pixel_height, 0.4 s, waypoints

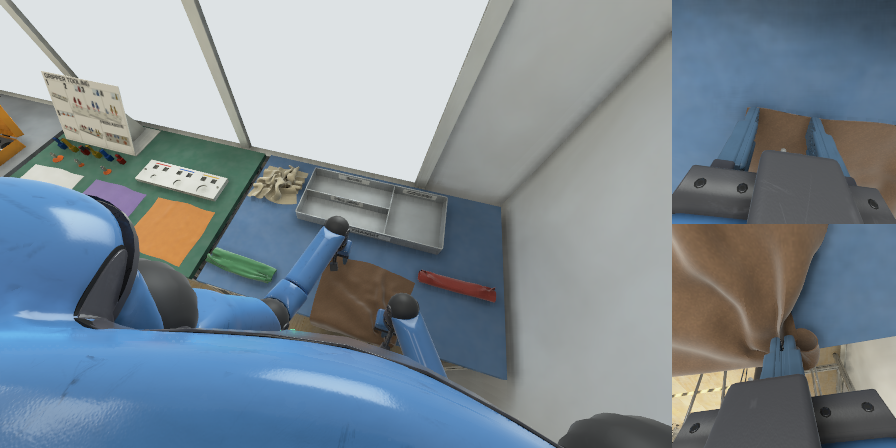R 160 876 117, -3 99 -12, 96 0 -29, 2. L 3 882 379, 0 100 0, 96 0 -29, 54. Base. Camera 896, 0 86 51, 100 0 0

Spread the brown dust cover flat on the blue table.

R387336018499500500528 L334259010499500500500 B500500500
